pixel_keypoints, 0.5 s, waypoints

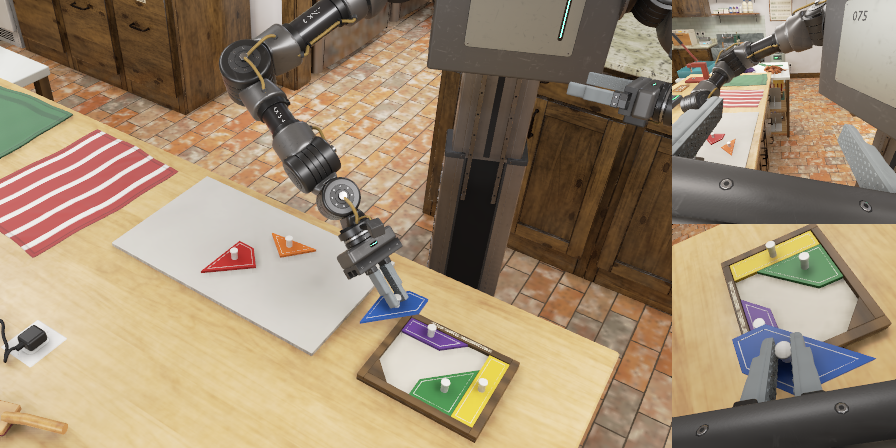R 110 134 1284, 51 86 1, -71 43 -55, 14. L 426 -239 1207, -83 -32 46, 55 -30 78, 110. Camera 1006, 3 -77 -64

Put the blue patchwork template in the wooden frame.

R578570466615653462608662468 L819316500
